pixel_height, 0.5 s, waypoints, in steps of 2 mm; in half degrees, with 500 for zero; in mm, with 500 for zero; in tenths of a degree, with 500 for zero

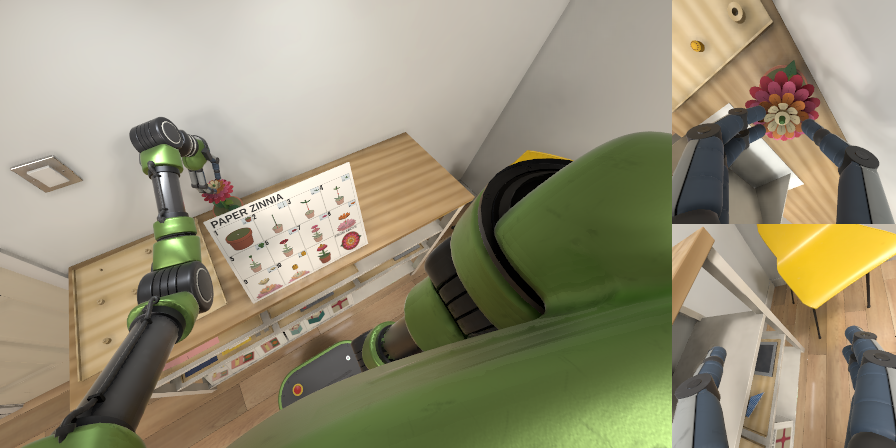R 442 859 367, 41 63 65, 62 33 -71, 126, tips 0 -75 146, 12 74 147, -12 74 147. L -380 608 527, 2 100 -1, 16 1 99, 39, tips 0 28 146, 12 -28 147, -12 -28 147. Base. Camera 1659, 0 85 53, 100 0 0

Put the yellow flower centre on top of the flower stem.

R457262400 L212181528500500500509t500503500i500498500m500497500 B500500500
